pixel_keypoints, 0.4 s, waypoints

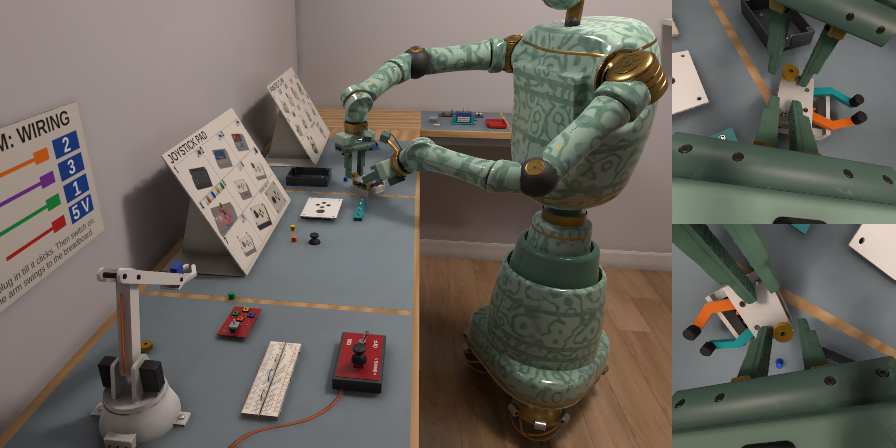R 54 -151 1527, -1 90 43, -84 22 -50, 31. L 95 -131 1490, -60 23 77, 71 -30 64, 12. Base. Camera 1372, -1 -90 -43

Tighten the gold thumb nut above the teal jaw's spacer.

R517363500518418506515427494 L561415502536433502528437502
